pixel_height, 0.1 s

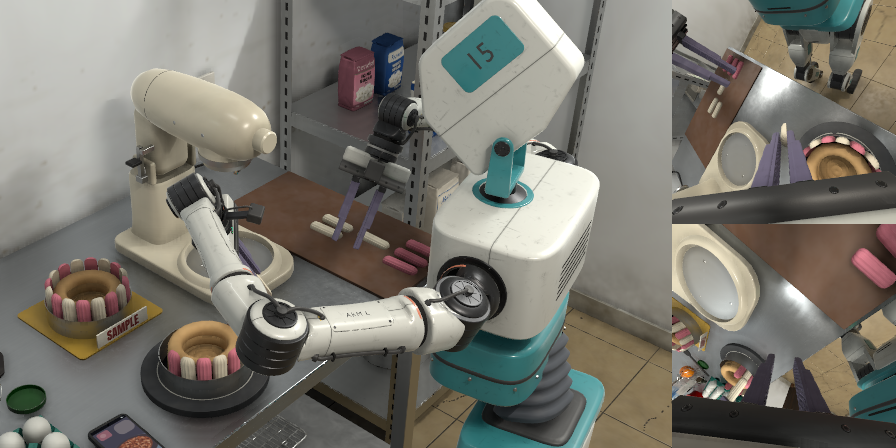R 57 1054 1608, -34 84 -41, 94 27 -21, 32. L -112 1028 1440, 33 85 40, 8 40 -91, 12. Camera 1204, 2 54 84, 100 -3 0

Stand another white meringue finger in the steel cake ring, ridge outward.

R365231138520476499500 L237279176480466492499
